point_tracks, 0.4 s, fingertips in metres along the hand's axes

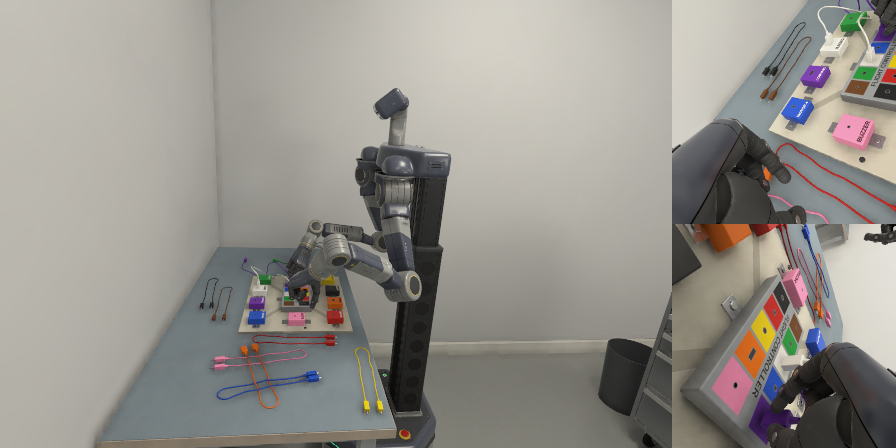R -179 228 1468, -55 82 15, 10 24 -97, 2, tips 13 34 124, 20 57 125, 7 46 62, -10 43 55, -22 42 50. L -88 234 1073, 1 92 39, 87 18 -45, 13, tips 15 -27 125, 15 -66 125, 7 -44 74, -10 -40 66, -21 -39 60. Base. Camera 1485, 5 -96 -27
0: (306.7, 255.0, 1.450)
1: (291.0, 277.8, 1.479)
2: (290.9, 280.0, 1.457)
3 thumb: (0.013, 0.034, 0.124)
4 index: (0.020, 0.057, 0.125)
5 middle: (0.007, 0.046, 0.062)
6 ring: (-0.010, 0.043, 0.055)
7 little: (-0.022, 0.042, 0.050)
10: (303.6, 266.2, 1.027)
11: (310.0, 303.0, 1.066)
12: (300.9, 300.0, 1.081)
13 thumb: (0.015, -0.027, 0.125)
14 index: (0.015, -0.066, 0.125)
15 middle: (0.007, -0.044, 0.074)
16 ring: (-0.010, -0.040, 0.066)
17 little: (-0.021, -0.039, 0.060)
base: (0.000, 0.000, 0.000)

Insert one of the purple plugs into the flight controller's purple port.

0: (306.3, 254.9, 1.449)
1: (290.6, 277.1, 1.484)
2: (290.4, 280.5, 1.450)
3 thumb: (0.015, 0.026, 0.124)
4 index: (0.015, 0.071, 0.125)
5 middle: (0.007, 0.045, 0.067)
6 ring: (-0.010, 0.040, 0.058)
7 little: (-0.022, 0.041, 0.053)
10: (303.3, 266.4, 1.027)
11: (309.8, 303.2, 1.066)
12: (300.7, 300.2, 1.080)
14 index: (0.015, -0.067, 0.125)
15 middle: (0.007, -0.043, 0.073)
16 ring: (-0.010, -0.040, 0.065)
17 little: (-0.021, -0.039, 0.059)
